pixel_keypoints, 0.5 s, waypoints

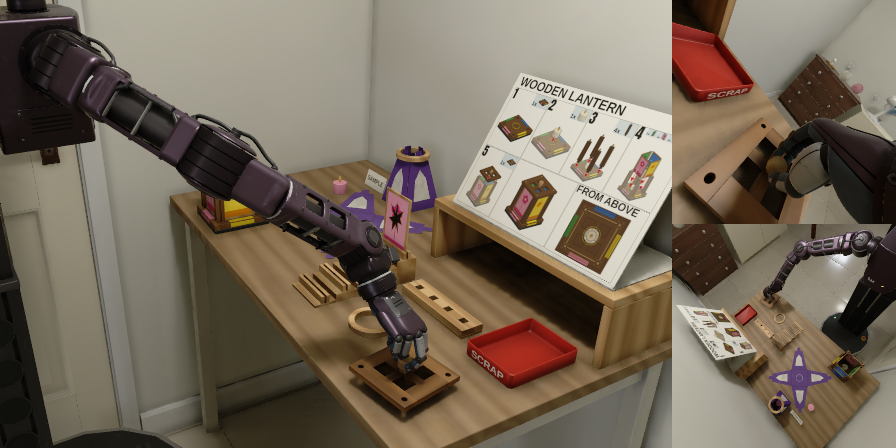R 111 217 1088, -1 91 42, 71 31 -63, 16, tips 12 25 104, 20 54 106, 5 53 105, -8 33 49, -18 33 44. Base. Camera 1512, 1 -91 -42

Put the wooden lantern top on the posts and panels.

R536519558528610550539616562t502517494i498489497m500492497r500501499l500501499 B500500500
